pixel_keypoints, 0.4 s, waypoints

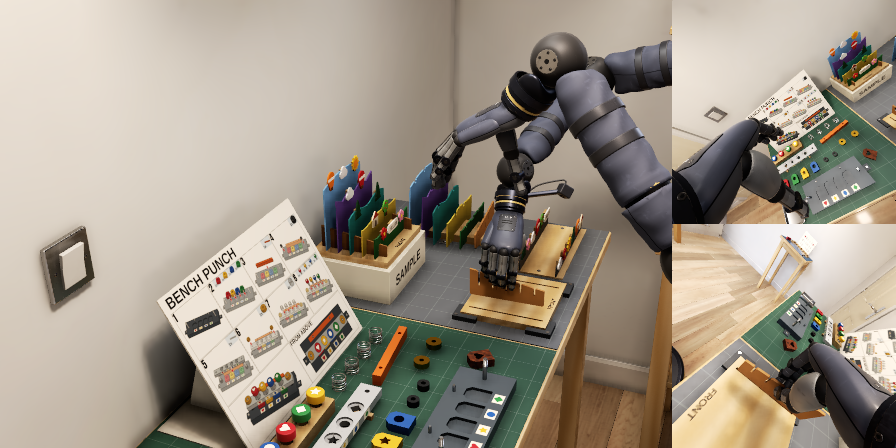R 343 114 1702, 2 92 39, -32 38 -87, 0, tips 15 39 124, 21 54 126, 4 53 125, -13 52 122, -28 50 110. L 215 -62 1273, 4 90 43, 89 16 -42, 96, tips 15 12 123, 21 -106 124, 4 -106 125, -13 -107 122, -28 -104 102. Base. Camera 929, -4 -90 -43

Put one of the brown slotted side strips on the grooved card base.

R675510498672589499670597496t500511496i500492497m500498499r500499500l500500500 L646319500 B500500500
